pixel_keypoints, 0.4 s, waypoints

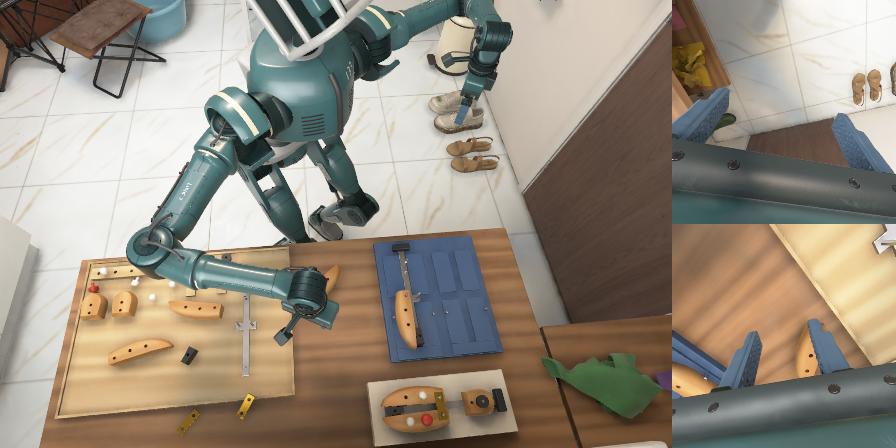R -55 215 879, -2 46 89, -92 -35 16, 50. L 351 -325 1052, -2 46 89, 38 -81 43, 110. Base. Camera 1756, 2 -46 -89

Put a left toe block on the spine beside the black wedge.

R388632484411668481390636492 L642267500632298500621346500
